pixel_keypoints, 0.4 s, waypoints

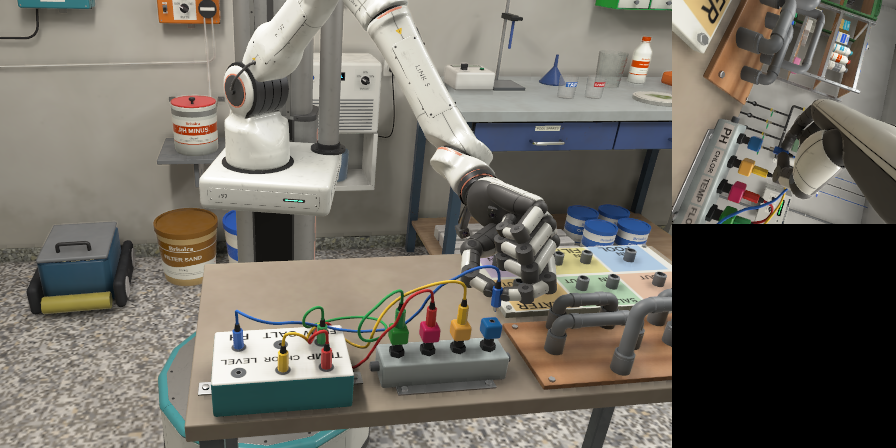R 214 96 776, -46 64 -61, 87 18 -46, 0, tips 25 53 154, 26 79 156, 10 64 89, -15 61 80, -31 59 72. Base. Camera 547, 3 -90 -43

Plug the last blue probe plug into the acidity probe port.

R679530504648616504663621504t502517491i503485491m500499501r500500500l501499501
